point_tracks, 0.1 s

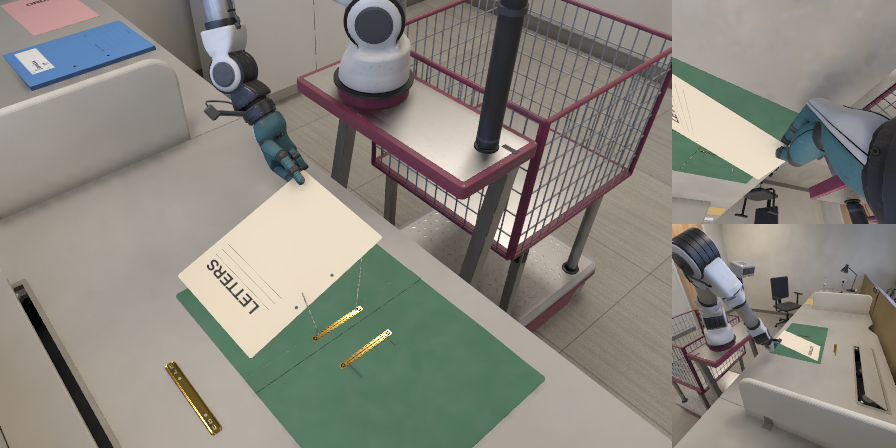R -67 -80 1105, 60 65 -47, 10 52 85, 0, tips 16 42 124, 17 52 125, 6 45 63, -11 43 55. Camera 1555, -1 -73 -68
0: (263.7, 141.5, 1.162)
1: (298.1, 176.3, 1.096)
2: (299.7, 182.6, 1.113)
3: (0.016, 0.042, 0.124)
4: (0.017, 0.052, 0.125)
5: (0.006, 0.045, 0.063)
6: (-0.011, 0.043, 0.055)

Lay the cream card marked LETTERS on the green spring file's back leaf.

0: (265.6, 149.9, 1.169)
1: (300.3, 185.9, 1.107)
2: (301.5, 192.1, 1.124)
3: (0.018, 0.059, 0.117)
4: (0.021, 0.033, 0.116)
